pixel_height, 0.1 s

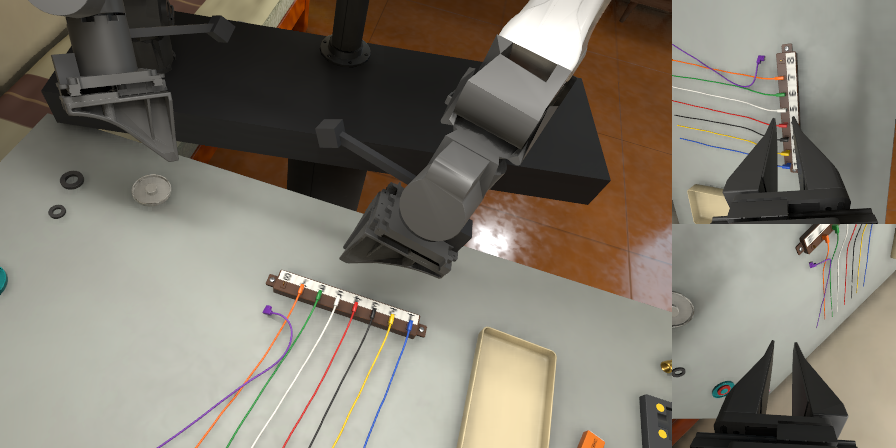R -145 435 381, 16 81 -56, 47 -57 -68, 20. L 72 486 291, -31 94 -13, 26 22 94, 16. Camera 601, 10 83 56, 99 -11 0

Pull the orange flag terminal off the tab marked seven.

R166154162500491513500 L328263103490507490500
